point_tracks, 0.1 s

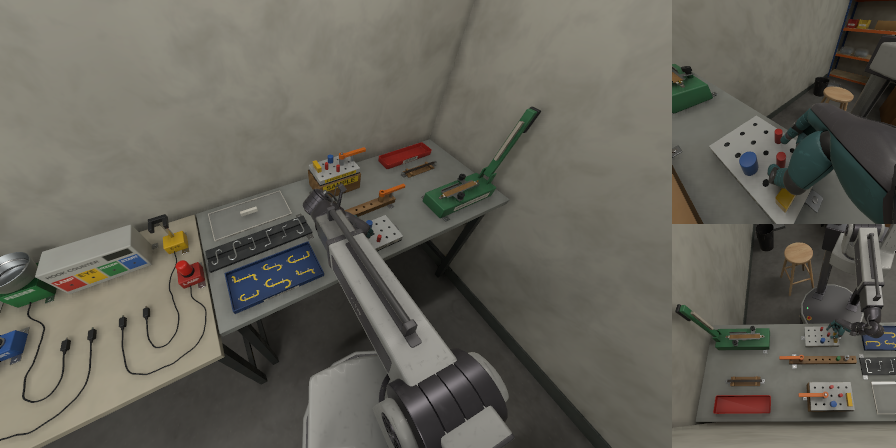R 108 21 899, 39 20 90, 73 53 -43, 18, tips 15 22 121, 15 73 123, 6 36 87, -9 32 78, -18 32 70. Base. Camera 784, 0 -63 -78
0: (354.1, 222.0, 0.791)
1: (360.7, 225.9, 0.907)
2: (368.8, 231.5, 0.891)
3: (0.015, 0.022, 0.121)
4: (0.015, 0.073, 0.123)
5: (0.006, 0.036, 0.087)
6: (-0.009, 0.032, 0.078)
7: (-0.018, 0.032, 0.070)
base: (0.000, 0.000, 0.000)

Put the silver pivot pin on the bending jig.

0: (350.7, 217.5, 0.778)
1: (357.0, 220.5, 0.895)
2: (365.7, 225.5, 0.880)
6: (-0.009, 0.032, 0.077)
7: (-0.018, 0.033, 0.071)
